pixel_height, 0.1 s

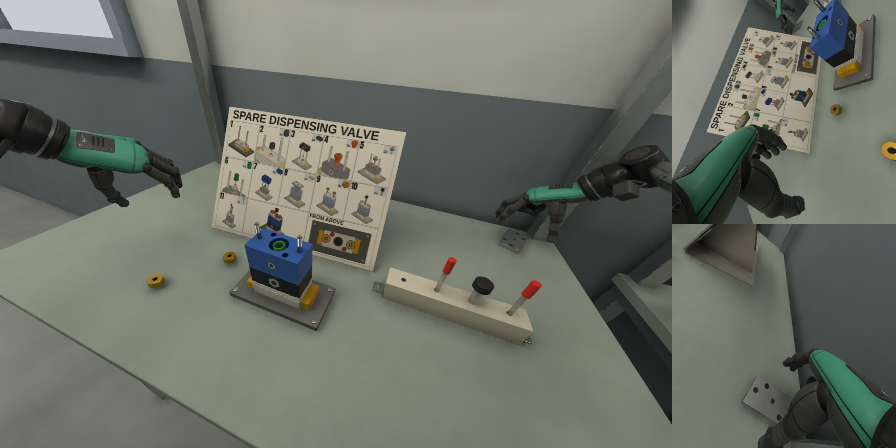R 511 317 469, 0 100 0, -71 0 70, 96, tips 15 -12 123, 24 105 125, 6 106 125, -10 40 68, -22 38 64. L -348 240 388, -11 92 37, -88 8 -46, 70, tips 15 -5 125, 21 -89 126, 4 -89 125, -12 -90 122, -28 -91 109. Base. Head -16 22. Camera 376, 4 59 81, 100 -7 0

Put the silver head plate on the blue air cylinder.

R523226059t500500501i500502500m500500500r500500498l501501496 L148195136500500500501t500500500i500500500m500500500r500500500l500499500 B500500500
